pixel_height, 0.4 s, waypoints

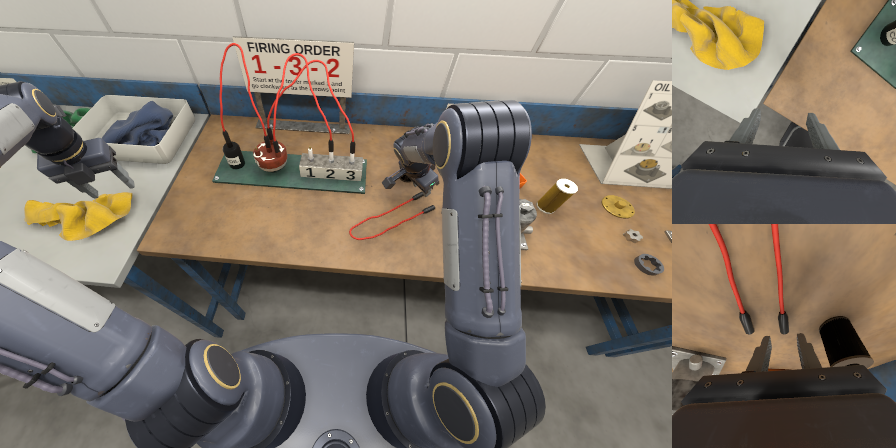R 260 650 562, 36 91 22, -52 0 85, 36. L -513 490 425, -6 99 14, 92 0 39, 66. Base. Head 0 56. Camera 699, 0 83 55, 100 0 0

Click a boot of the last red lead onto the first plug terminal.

R416194015501499500500 L110186209 B500500500
